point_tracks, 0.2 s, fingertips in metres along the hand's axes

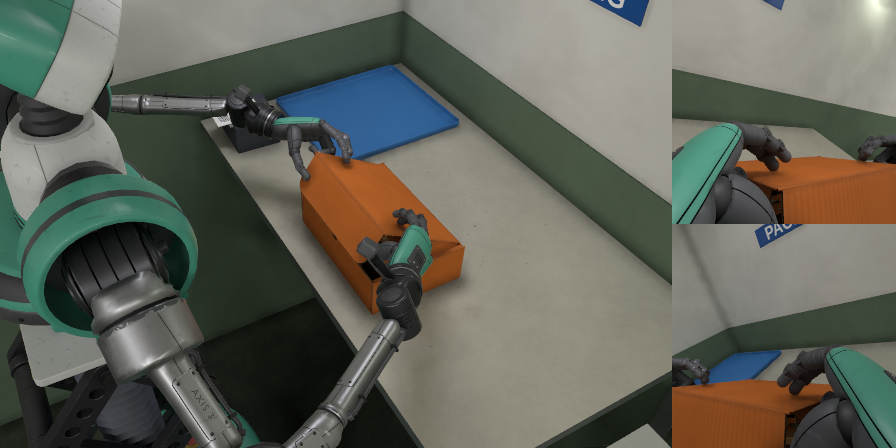R 82 14 1154, -42 -20 88, 77 -60 23, 68, tips 16 4 124, 23 87 125, 6 88 125, -10 40 66, -22 39 60. L -19 -115 1293, 42 86 -28, -90 43 -3, 69, tips 17 -3 124, 24 -87 126, 6 -87 125, -10 -40 66, -21 -39 60. Base. Camera 957, -1 -73 -68
0: (419.4, 247.7, 1.047)
1: (363.0, 246.9, 1.144)
2: (401.4, 215.8, 1.163)
3 thumb: (0.016, 0.004, 0.124)
4 index: (0.023, 0.087, 0.125)
5 middle: (0.006, 0.088, 0.125)
6 ring: (-0.010, 0.040, 0.066)
7 little: (-0.022, 0.039, 0.060)
10: (299.7, 113.1, 1.328)
11: (304.3, 173.5, 1.292)
12: (345.8, 153.8, 1.295)
13 thumb: (0.017, -0.003, 0.124)
14 index: (0.024, -0.087, 0.126)
15 middle: (0.006, -0.087, 0.125)
16 ring: (-0.010, -0.040, 0.066)
17 little: (-0.021, -0.039, 0.060)
base: (0.000, 0.000, 0.000)

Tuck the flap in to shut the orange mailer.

0: (422.3, 251.6, 1.060)
1: (368.6, 249.8, 1.159)
2: (404.5, 218.9, 1.175)
3 thumb: (0.014, 0.007, 0.124)
4 index: (0.023, 0.086, 0.125)
5 middle: (0.006, 0.087, 0.125)
7 little: (-0.021, 0.039, 0.060)
10: (304.1, 117.1, 1.338)
11: (313.7, 175.7, 1.306)
12: (347.4, 158.2, 1.305)
13 thumb: (0.014, -0.008, 0.124)
14 index: (0.024, -0.086, 0.126)
15 middle: (0.006, -0.088, 0.125)
17 little: (-0.022, -0.039, 0.060)
